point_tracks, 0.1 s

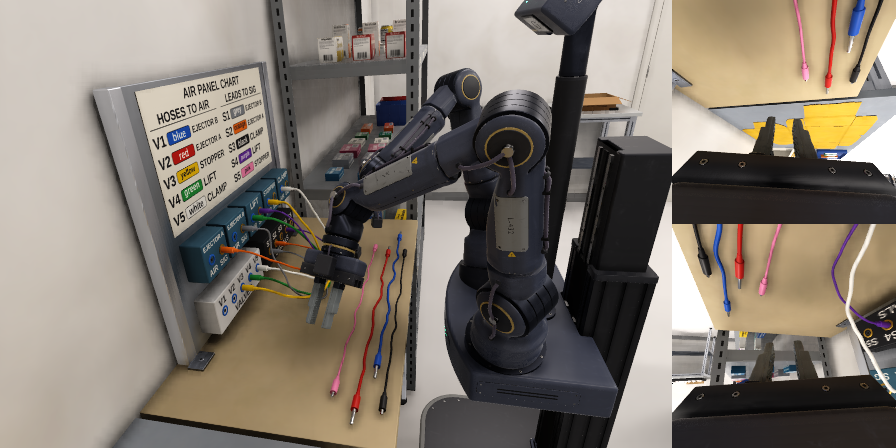R 82 -35 1138, -7 34 94, -98 13 -13, 26. L -30 173 728, -27 95 -16, 86 16 -48, 23. Base. Camera 1441, -7 -91 -42
0: (370.5, 193.2, 1.025)
1: (371.7, 209.7, 1.141)
2: (356.1, 211.8, 1.135)
10: (336.0, 254.8, 0.747)
11: (328.5, 321.7, 0.717)
12: (308.7, 315.3, 0.738)
base: (0.000, 0.000, 0.000)

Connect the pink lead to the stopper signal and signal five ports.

0: (372.4, 202.5, 1.044)
1: (378.0, 218.1, 1.156)
2: (362.2, 219.4, 1.157)
10: (340.2, 268.2, 0.751)
11: (339.0, 335.8, 0.717)
12: (317.3, 331.1, 0.733)
